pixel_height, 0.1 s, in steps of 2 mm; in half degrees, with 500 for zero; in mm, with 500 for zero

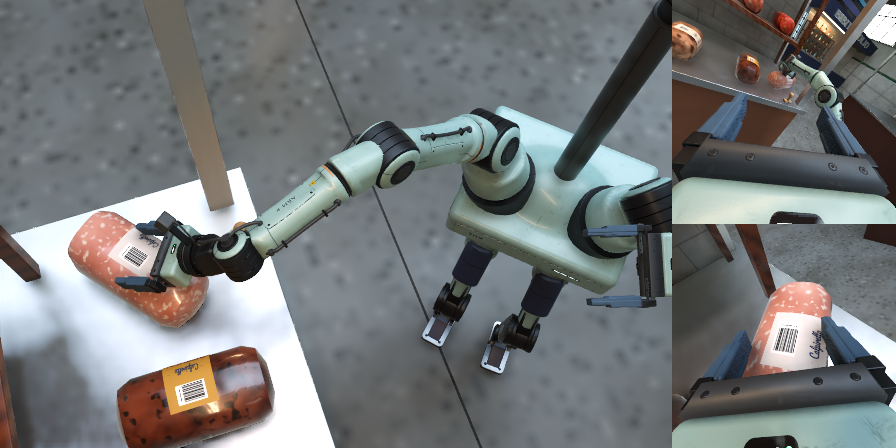R -329 1216 484, -86 48 19, 23 3 97, 94. L 411 1061 408, -100 7 -1, -3 -33 94, 94. Camera 2323, 1 91 41, 100 -2 0

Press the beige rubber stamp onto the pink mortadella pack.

R159254546501497493500 L594266631
